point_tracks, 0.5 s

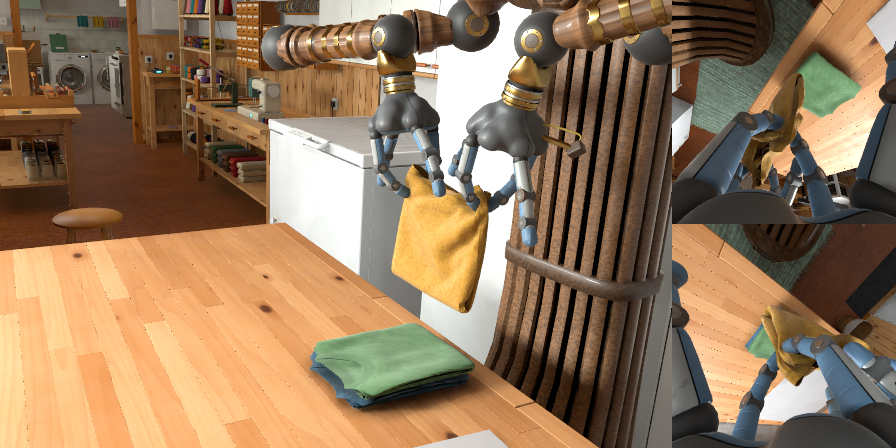R 141 -64 1268, 12 99 10, 30 6 -95, 195, tips 0 -142 158, 12 -1 176, 0 120 173, -12 1 175. L 249 -36 1148, -22 86 47, 25 51 -82, 195, tips 0 151 152, 13 -1 178, 0 -121 173, -10 1 176. Base. Camera 1440, 3 -96 -28
0: (402.8, 124.8, 1.255)
1: (388.6, 188.1, 1.370)
2: (435.1, 189.7, 1.165)
3: (0.000, -0.142, 0.158)
4: (0.012, -0.001, 0.176)
5: (0.000, 0.120, 0.173)
6: (-0.012, 0.001, 0.175)
10: (505.0, 137.2, 1.092)
11: (510.8, 235.3, 1.060)
12: (455.9, 173.0, 1.236)
13: (0.000, 0.151, 0.152)
14: (0.013, -0.001, 0.178)
15: (0.000, -0.121, 0.173)
16: (-0.010, 0.001, 0.176)
base: (0.000, 0.000, 0.000)

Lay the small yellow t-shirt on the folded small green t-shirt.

0: (402.6, 124.8, 1.255)
1: (388.4, 188.1, 1.370)
2: (434.9, 189.8, 1.165)
4: (-0.001, 0.000, 0.168)
6: (0.000, 0.000, 0.168)
10: (504.8, 137.2, 1.092)
11: (510.6, 235.3, 1.060)
12: (455.7, 173.0, 1.236)
14: (0.000, 0.000, 0.170)
16: (0.003, 0.000, 0.168)
base: (0.000, 0.009, 0.000)
